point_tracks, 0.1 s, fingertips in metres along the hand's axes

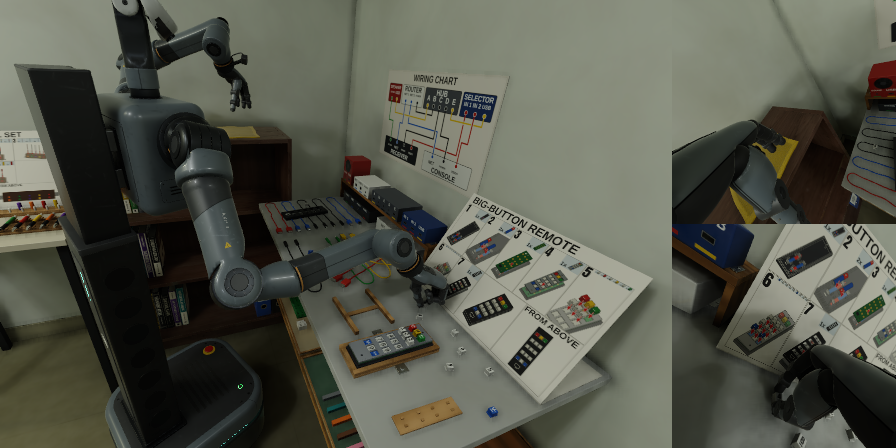R 236 205 835, 1 88 47, 99 -6 9, 1, tips 16 34 124, 25 59 125, 6 44 74, -13 40 66. L -350 -430 1153, -6 90 44, -15 43 -89, 96, tips 17 13 122, 29 -106 123, 6 -107 125, -18 -107 121. Camera 555, 6 -90 -44
0: (430.5, 263.4, 0.778)
1: (420.7, 301.1, 0.834)
2: (428.5, 300.4, 0.836)
3 thumb: (0.016, 0.034, 0.124)
4 index: (0.025, 0.059, 0.125)
5 middle: (0.006, 0.044, 0.074)
6 ring: (-0.013, 0.040, 0.066)
10: (236.4, 68.6, 1.100)
11: (231.9, 106.8, 1.101)
12: (245.3, 103.7, 1.205)
13 thumb: (0.017, 0.013, 0.122)
14 index: (0.029, -0.106, 0.123)
15 middle: (0.006, -0.107, 0.125)
16 ring: (-0.018, -0.107, 0.121)

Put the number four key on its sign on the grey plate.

0: (430.5, 263.5, 0.778)
1: (420.9, 301.3, 0.834)
2: (428.4, 300.6, 0.836)
3 thumb: (0.017, 0.036, 0.123)
4 index: (0.025, 0.057, 0.125)
5 middle: (0.006, 0.044, 0.073)
6 ring: (-0.013, 0.040, 0.065)
10: (236.4, 68.6, 1.101)
11: (231.9, 106.8, 1.102)
12: (245.3, 103.7, 1.205)
